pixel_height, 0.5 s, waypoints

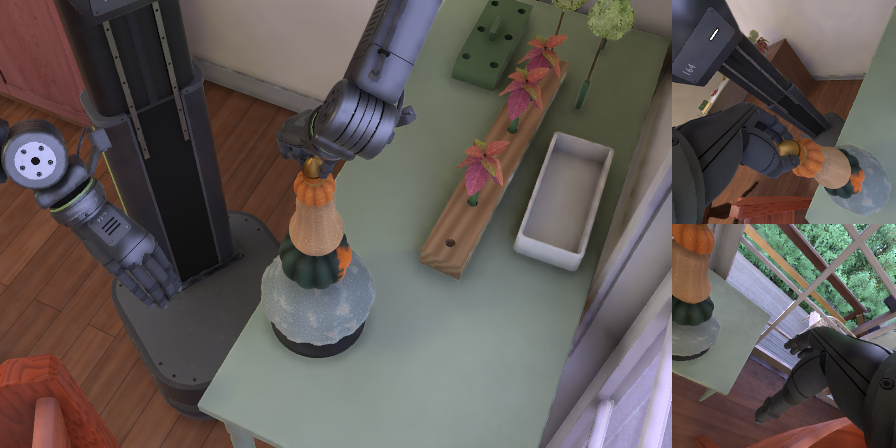R -240 805 497, 0 100 1, 84 0 -55, 81, tips 13 -10 103, 18 89 104, 3 89 105, -11 91 102, -24 88 86. L -24 764 637, -2 100 -1, 58 0 -82, 20, tips 14 -23 104, 19 -55 106, 4 -56 105, -9 -36 47, -18 -35 43. Base. Camera 1179, 0 82 58, 100 0 0

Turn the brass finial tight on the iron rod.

R141269374t500500500i500500500m500500500r500500500l501500500 L312149443500501500516t500510500i498489500m500491500r500501502l500501501 B500500500
